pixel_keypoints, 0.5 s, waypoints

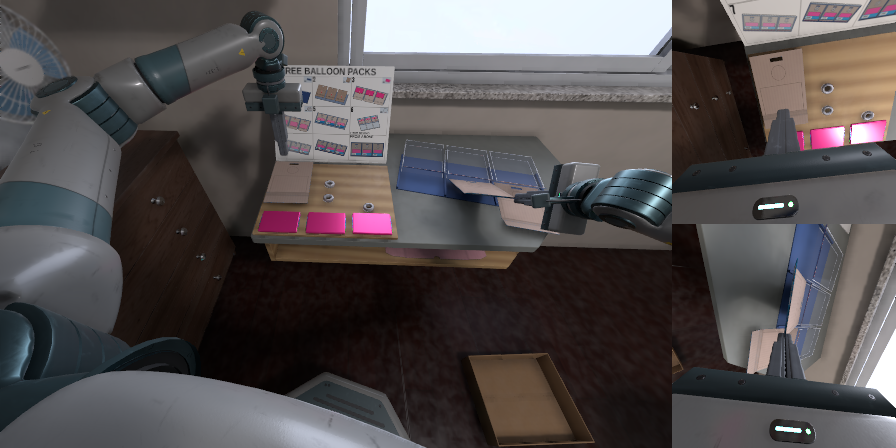R 461 -62 607, 12 -11 99, 12 -99 -12, 0. L -146 -208 687, 0 64 77, 100 2 -2, 0. Base. Head 18 50. Camera 542, 0 -64 -77

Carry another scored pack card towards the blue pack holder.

R715457539679466532681450531 B500500500
